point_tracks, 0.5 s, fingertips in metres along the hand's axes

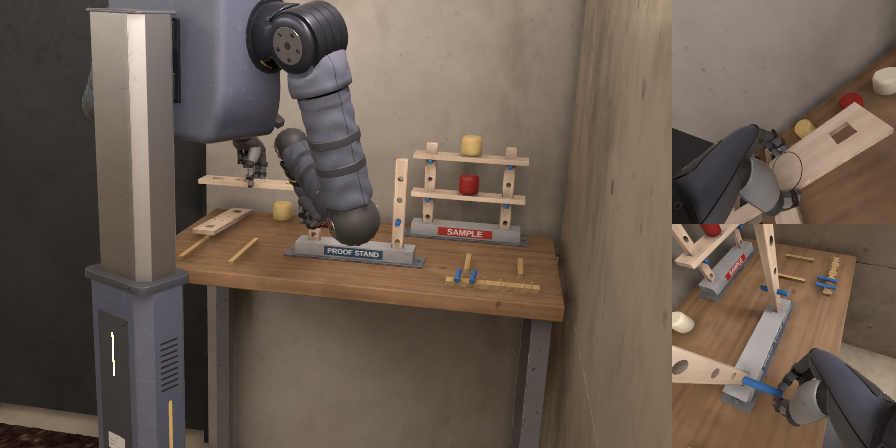R -62 -4 1858, -34 59 73, 86 51 -1, 1, tips 15 36 124, 16 58 125, 6 45 63, -10 43 55, -22 42 50. L -211 -115 2136, -3 97 26, -22 24 -95, 52, tips 15 -14 124, 23 -81 125, 6 -81 125, -10 -43 56, -22 -42 51. Base. Camera 585, 3 -97 -26
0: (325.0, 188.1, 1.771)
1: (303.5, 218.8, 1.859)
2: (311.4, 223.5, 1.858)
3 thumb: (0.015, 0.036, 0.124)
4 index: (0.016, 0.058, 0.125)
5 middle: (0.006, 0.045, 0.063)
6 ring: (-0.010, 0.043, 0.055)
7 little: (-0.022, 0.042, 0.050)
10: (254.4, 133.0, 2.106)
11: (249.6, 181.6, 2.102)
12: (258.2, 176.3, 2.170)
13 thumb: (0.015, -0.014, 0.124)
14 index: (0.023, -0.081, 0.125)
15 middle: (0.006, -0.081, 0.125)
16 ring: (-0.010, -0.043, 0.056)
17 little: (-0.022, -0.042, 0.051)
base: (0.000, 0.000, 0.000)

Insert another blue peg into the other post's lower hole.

0: (324.8, 187.0, 1.783)
1: (303.3, 217.5, 1.871)
2: (310.9, 222.0, 1.871)
3 thumb: (0.017, 0.043, 0.122)
4 index: (0.017, 0.051, 0.123)
5 middle: (0.006, 0.045, 0.062)
6 ring: (-0.010, 0.044, 0.055)
10: (254.6, 133.0, 2.106)
11: (250.7, 181.0, 2.109)
12: (257.6, 176.7, 2.164)
13 thumb: (0.017, -0.044, 0.117)
14 index: (0.022, -0.066, 0.123)
15 middle: (0.006, -0.065, 0.121)
16 ring: (-0.010, -0.042, 0.056)
17 little: (-0.021, -0.042, 0.051)
